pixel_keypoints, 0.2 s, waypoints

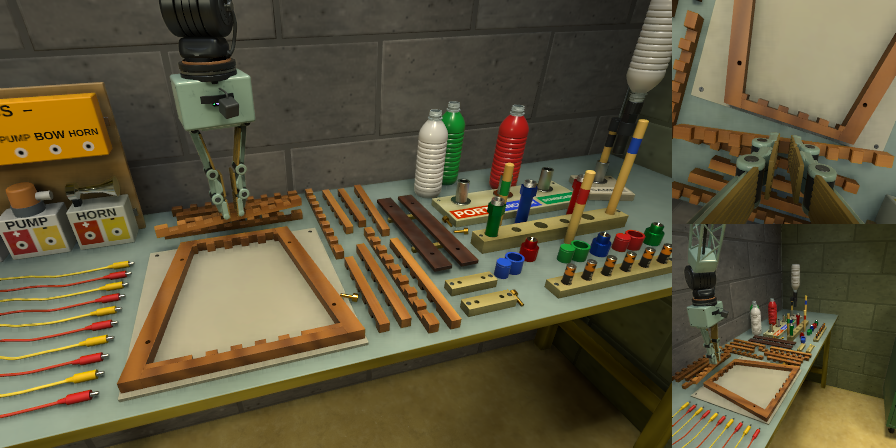R -205 -39 777, 1 86 51, -90 23 -37, 14. Base. Camera 429, -2 -87 -50

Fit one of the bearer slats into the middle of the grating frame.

R384388447397477451388483451 B500500500
